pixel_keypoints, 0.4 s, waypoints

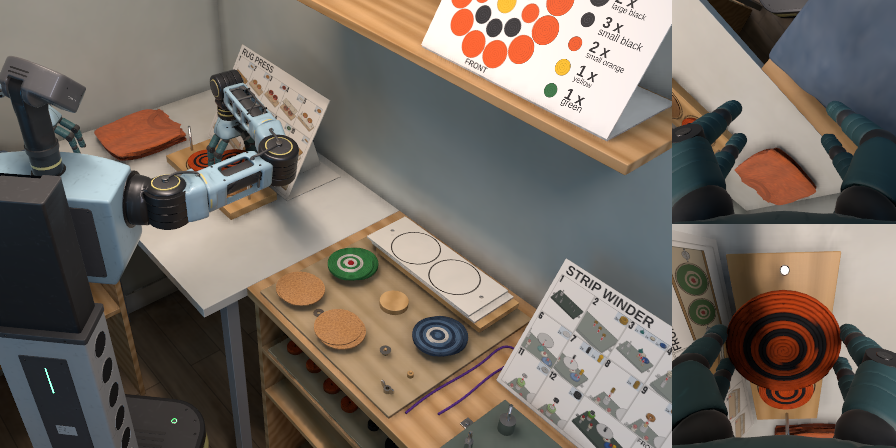R -276 -175 2033, -1 79 61, -79 37 -49, 102, tips 19 -59 132, 19 59 132, -19 59 132, -19 -59 132. L -715 -193 1983, 30 74 60, -95 16 28, 78, tips 19 47 131, 19 -47 131, -19 -47 131, -19 47 131. Base. Camera 1257, 1 -78 -63

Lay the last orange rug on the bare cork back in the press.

R392367521411413519378433523t500505501i500490502m500490502r500511502 L204332500213394500244384500t500500500i500500500m500500500r500500500 B500500500
